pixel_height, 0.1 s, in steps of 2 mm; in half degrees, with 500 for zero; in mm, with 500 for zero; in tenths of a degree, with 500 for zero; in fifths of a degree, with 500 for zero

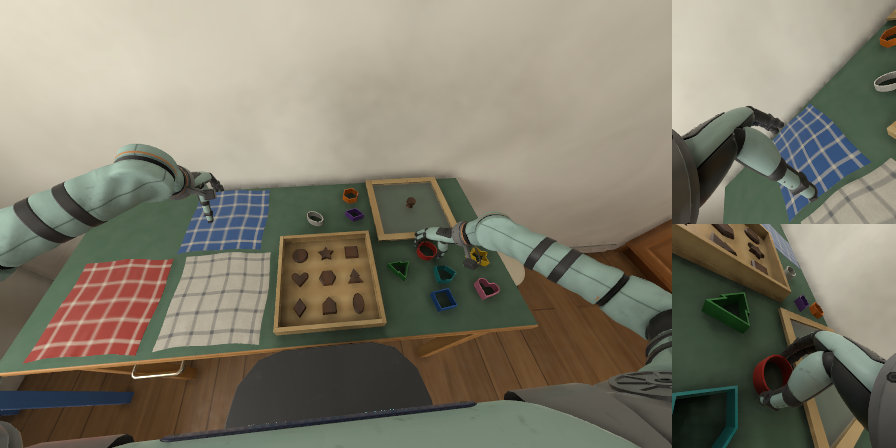R 276 601 347, 0 100 0, -76 0 65, 50, tips 13 7 105, 18 70 106, 4 70 105. L -292 425 373, 0 100 0, 9 0 -100, 81, tips 13 10 103, 18 -89 104, 3 -90 105. Base. Head -5 50. Camera 1423, 0 81 59, 100 -1 0

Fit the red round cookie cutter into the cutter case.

R426248411500500500499t500502500i500498500m500500500 L214202499 B500500500
